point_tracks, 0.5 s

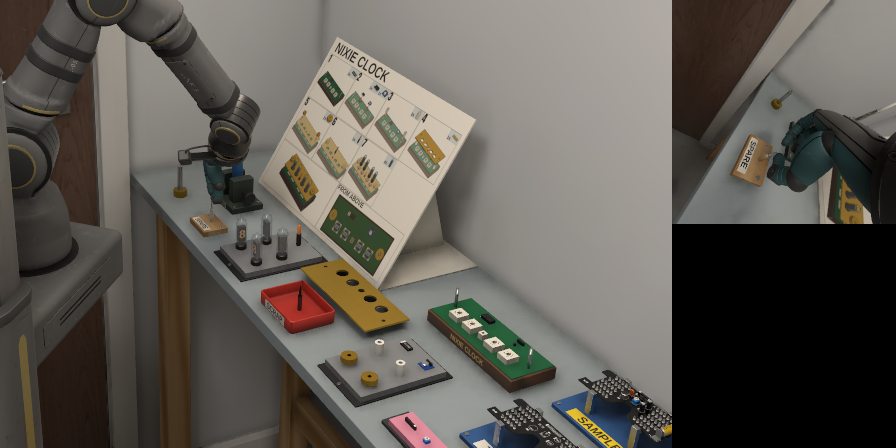R -204 -41 1810, -6 88 46, -26 -46 85, 6, tips 15 26 90, 15 53 92, 6 37 62. Camera 1659, 6 -89 -46
0: (213.8, 132.3, 1.755)
1: (214.4, 202.0, 1.799)
2: (211.8, 195.0, 1.822)
3: (0.015, 0.026, 0.090)
4: (0.015, 0.053, 0.092)
5: (0.006, 0.037, 0.062)

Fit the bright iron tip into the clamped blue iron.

0: (213.1, 152.6, 1.771)
1: (213.8, 221.1, 1.816)
2: (211.2, 214.0, 1.838)
4: (0.015, 0.053, 0.091)
5: (0.005, 0.037, 0.062)
